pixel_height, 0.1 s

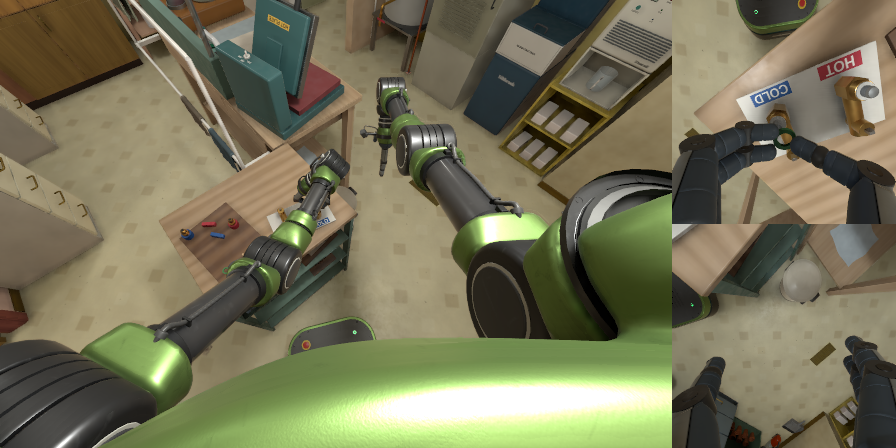R 163 753 649, -1 100 10, -3 -10 99, 126, tips 0 -75 146, 12 74 147, -12 74 147. L -83 819 472, -2 100 -1, -100 -2 0, 11, tips 0 15 129, 12 -13 131, -12 -14 131. Base. Camera 919, 0 90 44, 100 0 0

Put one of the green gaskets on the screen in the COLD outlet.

R379154166 L315205088500500500489t500497498i500503499m500503499 B500500500
